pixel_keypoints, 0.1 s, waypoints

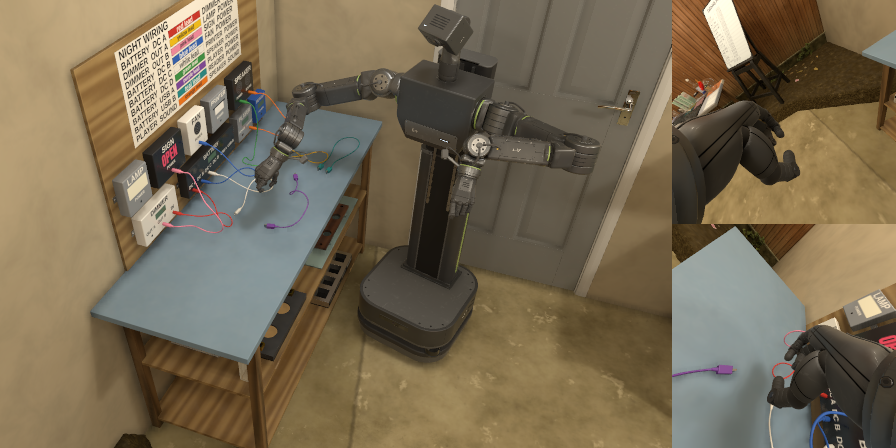R -235 -117 2034, -20 69 69, -63 45 -64, 15, tips 14 20 91, 14 59 91, 6 36 63, -8 34 56, -18 33 50. L 325 -28 1707, -16 74 65, 23 -62 75, 12, tips 14 -22 91, 14 -57 91, 5 -36 62, -8 -34 56, -18 -33 50. Base. Camera 2120, 3 -77 -64

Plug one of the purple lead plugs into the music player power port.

R447424504435453503430460502t500500500i500500500m500500500r500500500l500499499 L626434500613478502612491498t500500500i500500500m499500500r500499500l501500500 B500500500
